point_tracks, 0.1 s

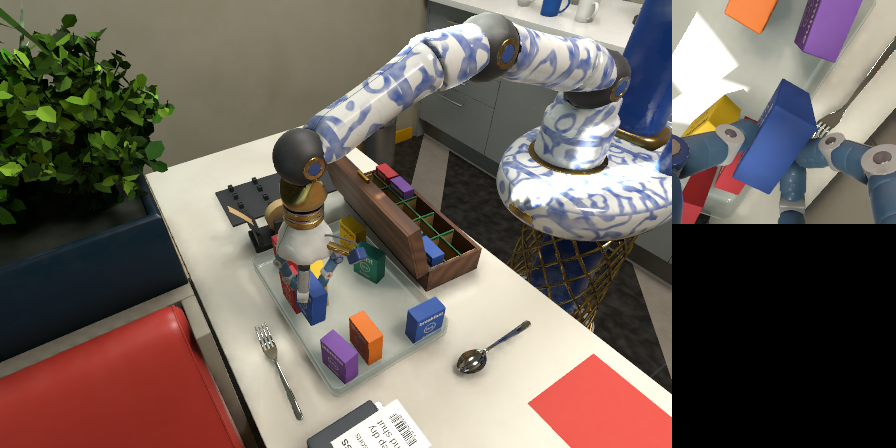R -49 107 702, -1 78 63, -86 32 -40, 22, tips 0 -27 146, 8 12 141, -8 12 141. Base. Camera 674, -4 -75 -66
0: (303.7, 232.2, 0.626)
1: (317.1, 281.5, 0.710)
2: (295.3, 290.9, 0.693)
3: (0.000, -0.027, 0.146)
4: (0.008, 0.012, 0.141)
5: (-0.008, 0.012, 0.141)
base: (0.000, 0.000, 0.000)

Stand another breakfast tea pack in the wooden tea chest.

0: (305.5, 202.5, 0.599)
1: (316.0, 258.5, 0.681)
2: (301.4, 264.4, 0.670)
3: (0.000, -0.010, 0.139)
4: (0.005, 0.003, 0.137)
5: (-0.004, 0.003, 0.137)
